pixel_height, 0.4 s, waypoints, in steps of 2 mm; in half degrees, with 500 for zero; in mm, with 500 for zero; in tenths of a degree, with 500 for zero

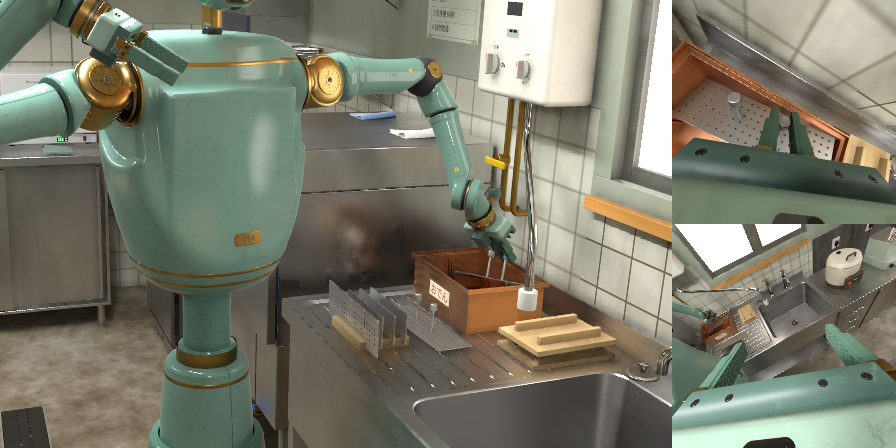R -231 138 1322, 86 51 6, 5 4 -100, 110. L 436 627 2048, 57 77 28, 59 -14 -79, 15. Base. Camera 1656, 1 26 96, 100 -4 0

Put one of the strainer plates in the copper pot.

R173068759 L505270498515499496486 B500500500
